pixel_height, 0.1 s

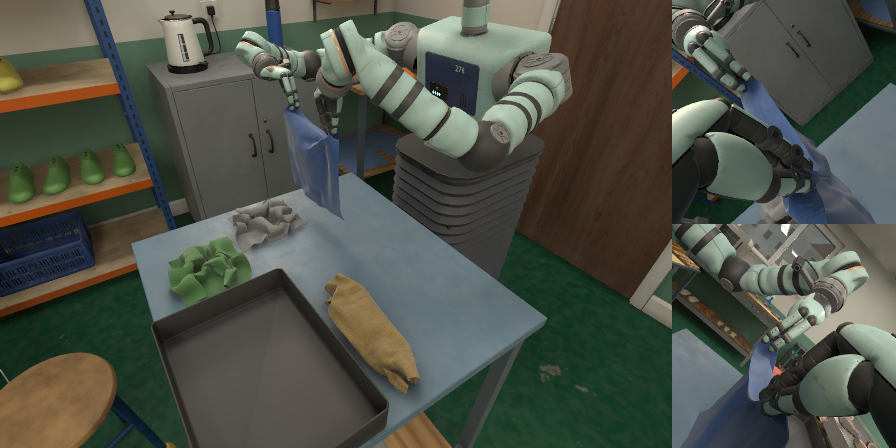R -105 319 900, 34 84 -43, 41 -54 -73, 0, tips 12 37 105, 18 41 105, 3 42 107. L -14 319 754, 7 100 4, 52 0 -85, 0, tips 15 -34 106, 23 -42 105, 7 -41 106. Base. Camera 576, -1 60 80, 100 1 0

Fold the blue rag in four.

R290115234499500501500t504530486i497481490m501488494 L326140235499500502500t500475489i493512495m498509496 B500500500
